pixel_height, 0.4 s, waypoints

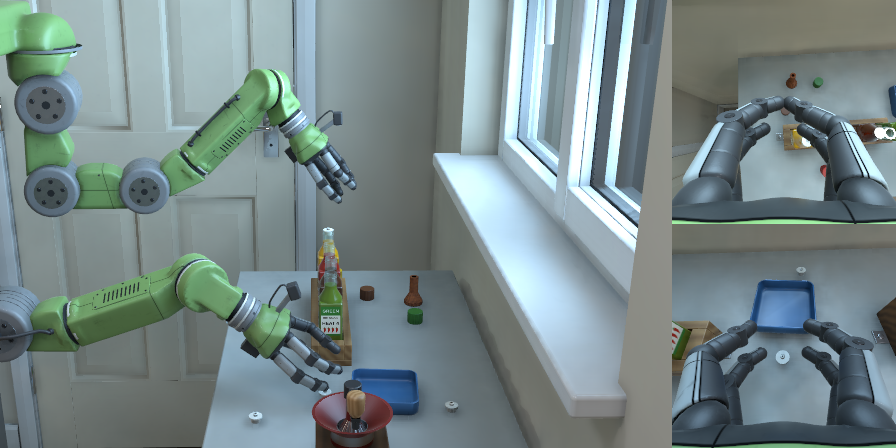R -11 660 1219, 81 59 2, 3 0 -100, 51, tips 18 -37 147, 18 30 147, -18 30 147, -18 -30 147. L 19 480 1639, 61 79 -4, -6 0 -100, 0, tips 18 6 145, 18 -7 145, -18 -24 147, -18 24 147. Base. Camera 719, 0 32 95, 100 -1 0

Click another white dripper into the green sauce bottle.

R327367055500499499461t500516497i500483495m500483495r500517495 L343187239t500498499i500502499m500501500r500500500 B500500500
